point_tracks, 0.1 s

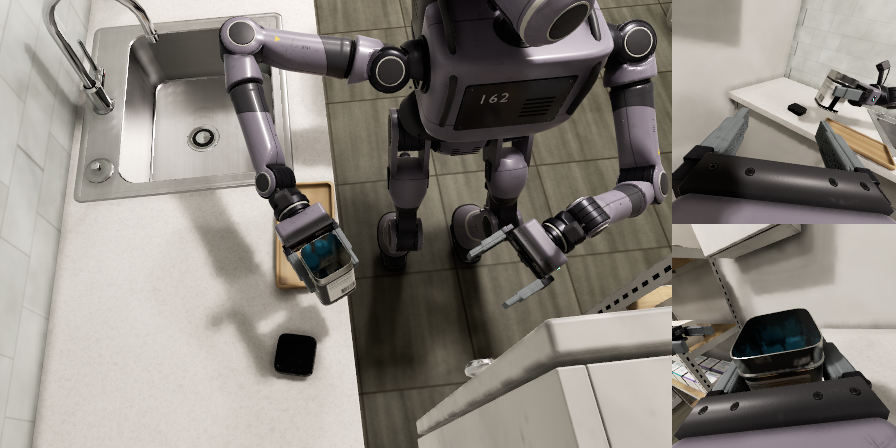R -8 86 939, 52 79 -32, -86 48 -19, 78. L 277 95 942, -85 51 -10, -51 -79 32, 94. Camera 1063, -2 -43 -90
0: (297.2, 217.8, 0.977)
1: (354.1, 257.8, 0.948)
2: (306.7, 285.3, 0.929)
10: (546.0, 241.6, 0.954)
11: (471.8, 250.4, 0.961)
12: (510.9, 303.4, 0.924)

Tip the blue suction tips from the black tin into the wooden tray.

0: (276.7, 215.1, 0.975)
1: (332.5, 255.0, 0.950)
2: (290.9, 280.8, 0.930)
10: (546.1, 241.5, 0.954)
11: (471.9, 250.4, 0.961)
12: (511.0, 303.3, 0.924)
